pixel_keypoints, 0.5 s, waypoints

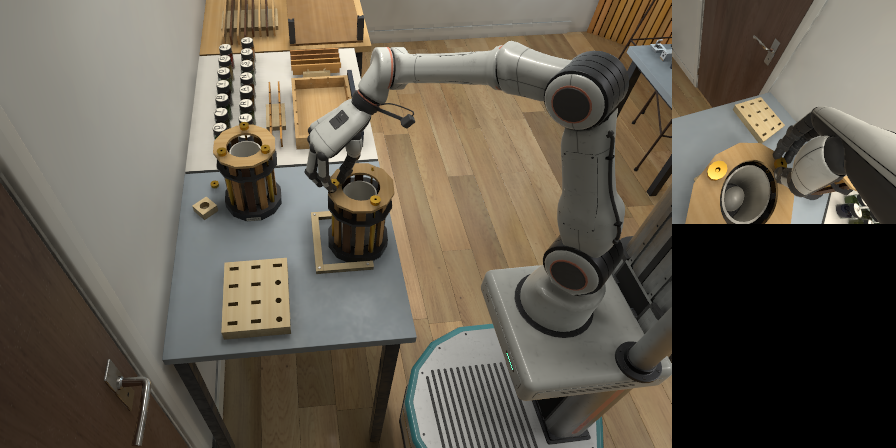R 0 -104 1246, -1 65 76, -89 34 -30, 11, tips 17 51 176, 34 81 178, 9 86 177, -14 61 79, -31 60 72. Base. Camera 1950, 0 -64 -77

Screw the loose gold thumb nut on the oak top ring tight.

R500377499503433497494434503t514537485i496482493m498482492r499500499l501500500 B500500500
